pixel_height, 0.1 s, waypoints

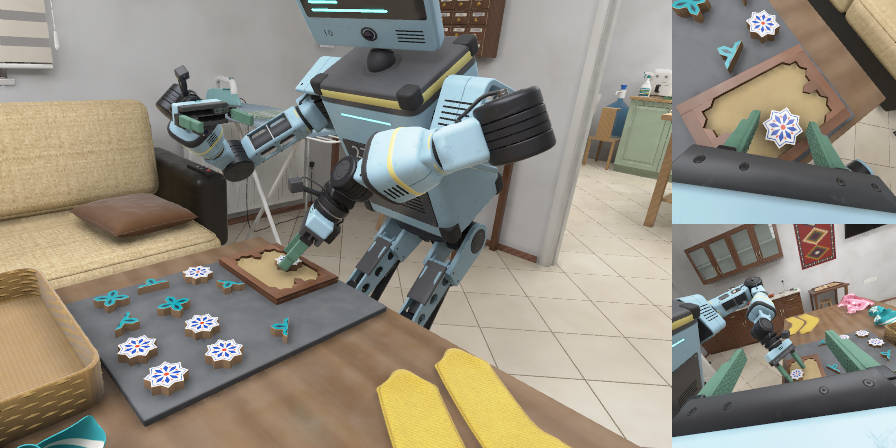R -223 159 989, 70 7 -71, -71 6 -70, 110. L -73 398 865, -59 81 2, 5 1 100, 65. Base. Camera 442, 2 35 94, 100 -6 0

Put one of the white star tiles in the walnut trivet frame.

R224122283 L288255043500499500499 B500500500
